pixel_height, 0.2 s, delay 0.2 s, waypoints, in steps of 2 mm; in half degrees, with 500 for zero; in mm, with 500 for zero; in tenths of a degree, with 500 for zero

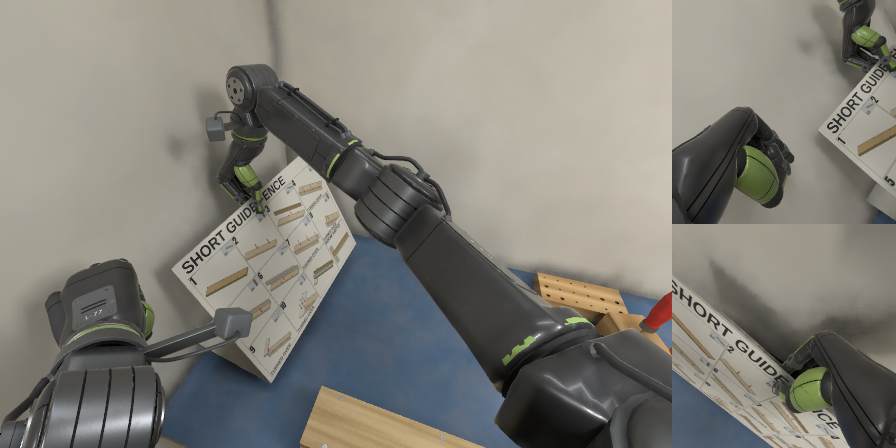R -155 363 497, 36 92 -15, -88 39 26, 0, tips 16 40 123, 21 52 126, 3 50 124, -12 48 121, -27 47 108. L -254 331 249, -32 82 47, 47 57 -67, 0, tips 21 -44 80, 17 -48 124, 6 -44 75, -10 -40 66, -22 -38 59. Base. Camera 1448, 0 63 78, 100 0 0

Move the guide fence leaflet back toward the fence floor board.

R265207543500501500501t507550461i495462475m502487492r501494497l500499499 L136302559500500500500t500500500i499500500m500501500r500500500l501500501 B500500500
